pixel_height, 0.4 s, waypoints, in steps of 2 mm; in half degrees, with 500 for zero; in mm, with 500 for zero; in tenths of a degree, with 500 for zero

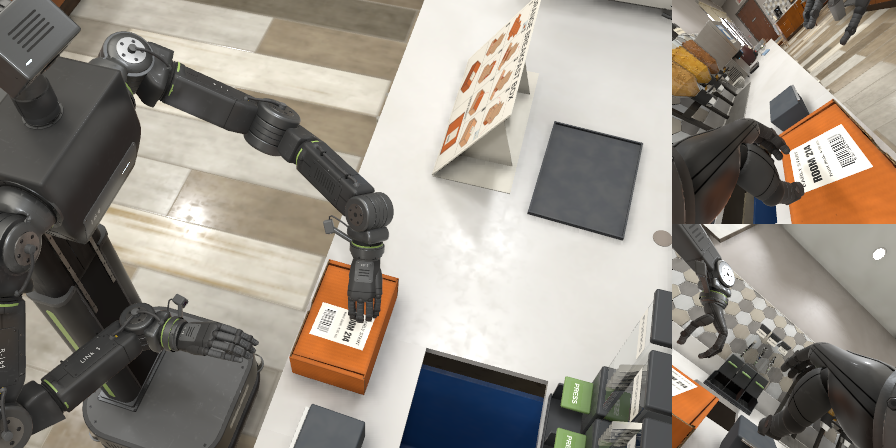R -212 1252 581, 83 51 -22, 48 -86 -18, 62, tips 12 2 104, 18 77 106, 3 76 105, -11 77 102, -23 78 91. L 1 1289 689, 0 100 -2, 12 2 99, 38, tips 12 -14 104, 18 -64 105, 4 -65 106, -11 -64 102, -23 -66 92. Base. Camera 2323, -3 83 56, 100 3 0

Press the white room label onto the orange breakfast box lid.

R243347536500500500500t500500500i500500500m500500500r500500500l500499501 L351249538503500501501t500500500i500500500m500501500l500500500 B500500500
